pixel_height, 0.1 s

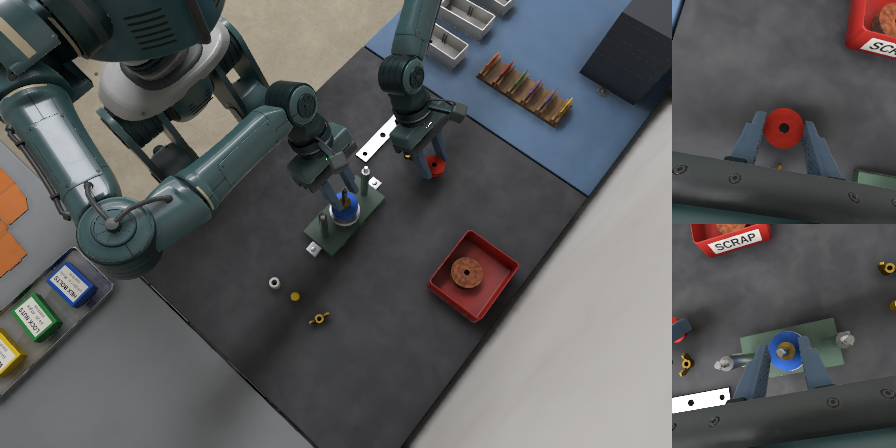R 0 767 344, 37 87 -32, -65 0 -76, 33. L 176 827 436, 38 86 -34, -66 0 -75, 41. Base. Camera 864, -2 94 35, 100 2 0

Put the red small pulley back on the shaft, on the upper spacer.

R342185137500500500500 L436150089500500500491 B500500500
